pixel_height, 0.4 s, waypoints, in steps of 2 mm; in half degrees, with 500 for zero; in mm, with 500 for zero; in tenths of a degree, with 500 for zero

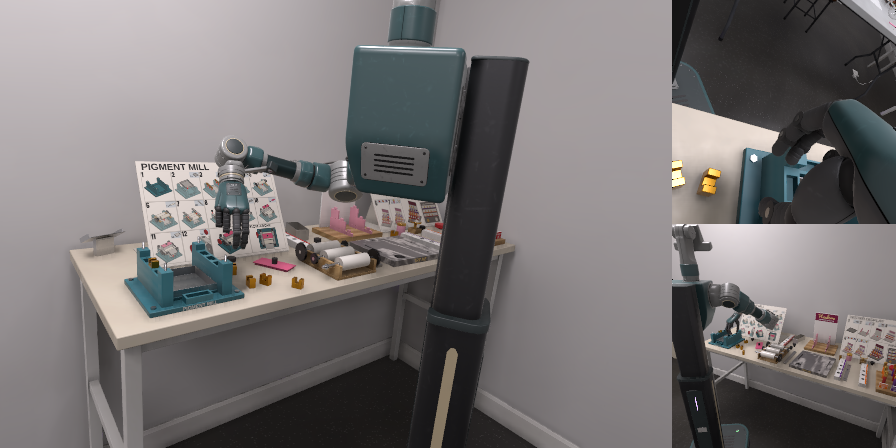R -209 290 943, 0 100 0, 32 0 -95, 38, tips 15 20 124, 24 73 125, 6 74 125, -10 40 66, -22 39 59. Base. Camera 1213, 2 24 97, 100 -9 0

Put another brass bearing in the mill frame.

R250249448499475499501t500500500i500500500m500500500r500500500l500500500 B500500500
